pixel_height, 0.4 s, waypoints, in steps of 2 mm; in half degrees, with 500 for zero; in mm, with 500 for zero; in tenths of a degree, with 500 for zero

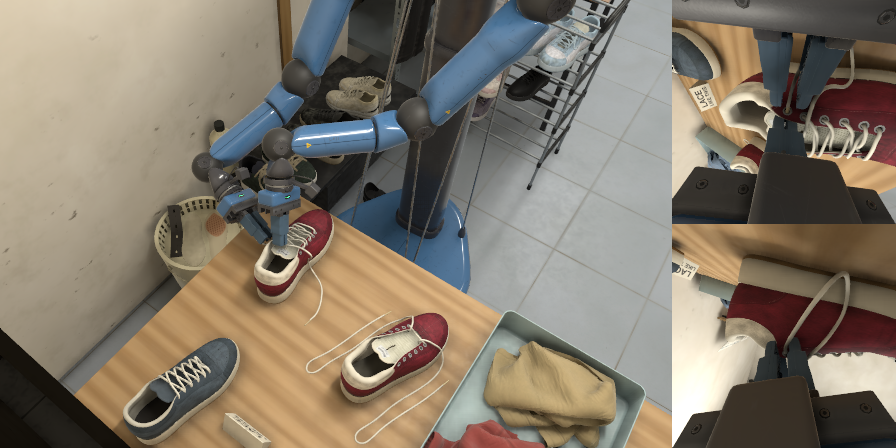R -150 1140 793, 65 29 -70, 53 48 70, 13. L -111 1123 772, -1 82 -58, 60 46 65, 2. Base. Camera 2039, 1 81 59, 100 -2 0

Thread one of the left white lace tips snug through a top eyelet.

R259230452 L281240459500500500498 B500500500
